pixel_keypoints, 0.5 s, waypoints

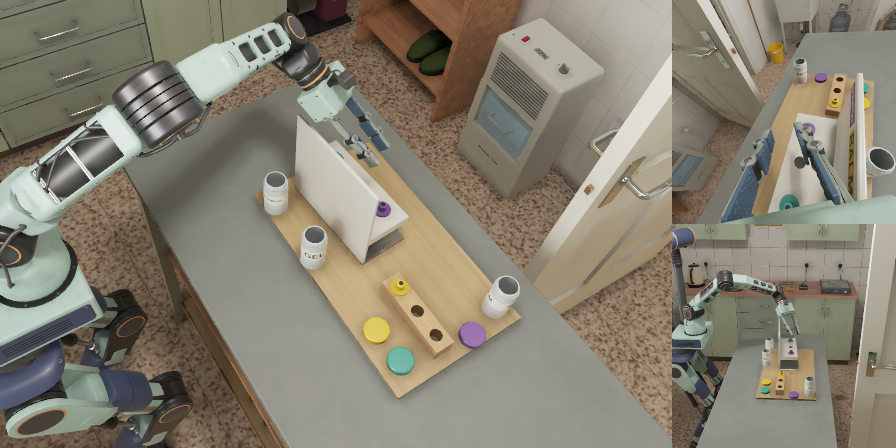R 76 -148 1220, 61 65 45, -40 74 -54, 37. Base. Camera 1142, 8 -55 -83

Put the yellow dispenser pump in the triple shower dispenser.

R537427401577457423579495420 B500500500
